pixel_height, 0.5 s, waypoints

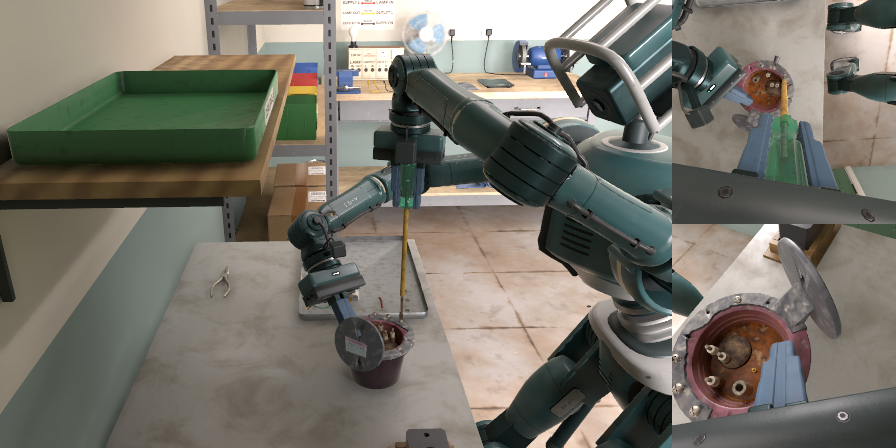R 26 603 919, 40 69 -60, -77 -10 -63, 0. L 117 368 964, -1 100 1, 96 1 -28, 23. Base. Camera 703, 0 39 92, 100 1 0

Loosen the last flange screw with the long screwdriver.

R351335094501500500500 L403207319500518499477 B500500500
